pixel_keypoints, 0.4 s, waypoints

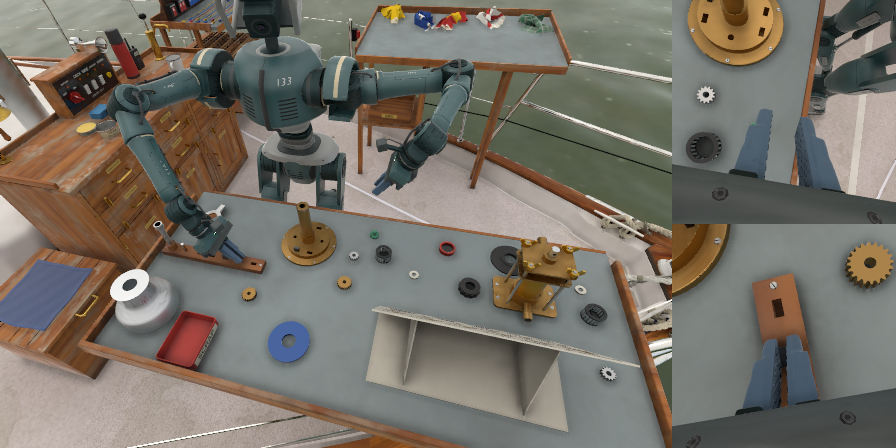R -284 96 1002, 57 64 51, -26 73 -64, 7. L 117 -102 956, -49 46 74, 27 -73 63, 22. Base. Camera 1724, -5 -66 -75

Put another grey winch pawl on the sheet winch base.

R370501486402537484400545489 L568406500 B500500500
